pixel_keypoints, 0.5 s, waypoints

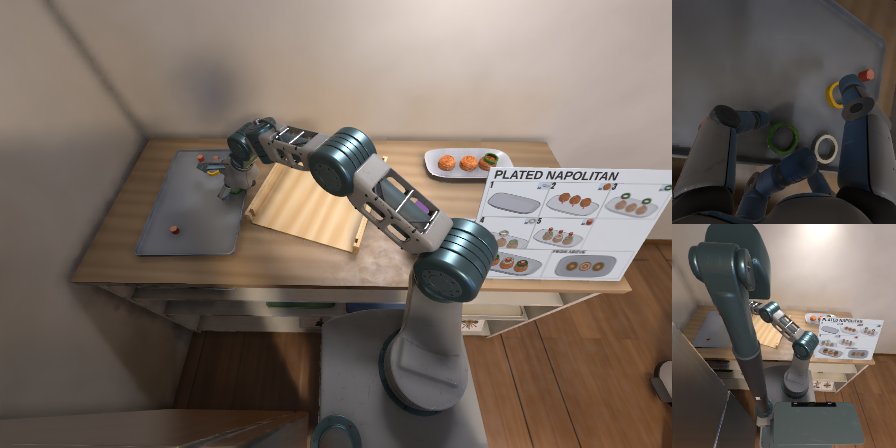R -324 -121 879, -43 29 85, 44 -76 48, 59, tips 0 -39 158, 100 0 155, 0 39 158, 24 0 99. Base. Head 0 58. Camera 700, 0 -54 -84

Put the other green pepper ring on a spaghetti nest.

R404417501394450510403435491t500517499i500500500m500487500r500500500 B500500500
